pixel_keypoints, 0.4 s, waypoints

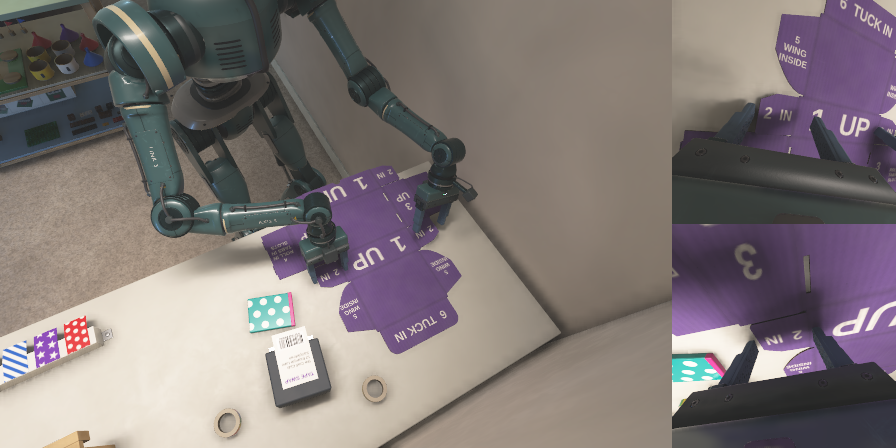R -17 124 954, 12 75 65, 90 -36 24, 77. L 253 -1 996, -7 81 58, -87 24 -44, 78. Base. Camera 915, 4 -48 -88

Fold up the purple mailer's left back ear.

R487523513474583510509561514 L598448516574510511598500512 B500500501
